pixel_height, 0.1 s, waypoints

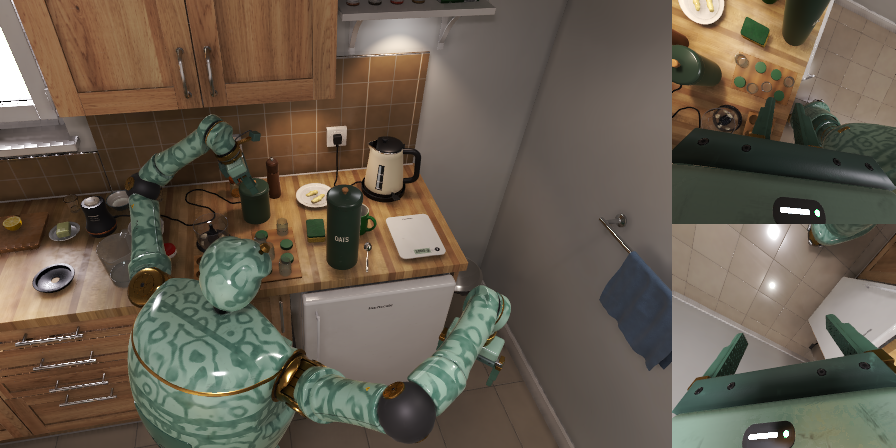R 315 959 596, 0 100 0, -84 0 55, 110. L -221 852 1108, 37 92 12, 31 0 -95, 26. Base. Camera 1215, 2 67 74, 100 -2 0

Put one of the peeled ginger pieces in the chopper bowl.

R464365256 L251186363499501501500 B523470517
